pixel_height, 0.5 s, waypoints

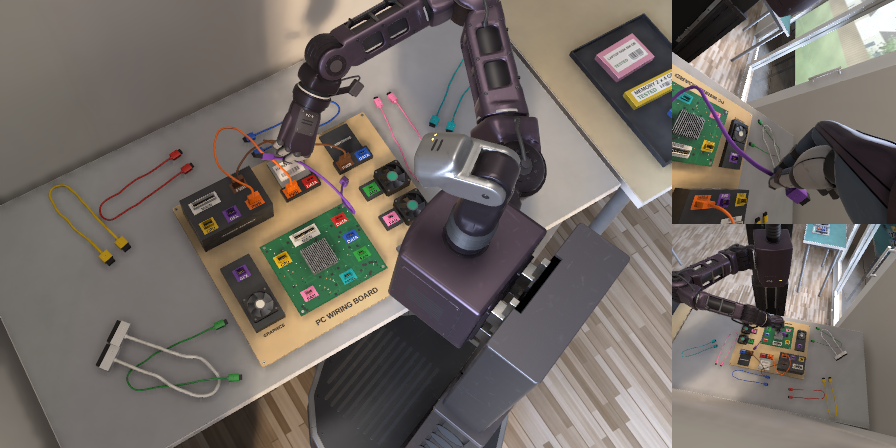R -41 1290 692, -42 91 2, -4 0 -100, 0, tips 13 35 106, 14 47 107, 5 38 53, -9 36 47, -18 35 42. Base. Camera 1583, 3 92 40, 100 -3 0

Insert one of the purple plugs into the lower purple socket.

R287155292t502528488i505473487m500500500r500499501l501499501 B503511500
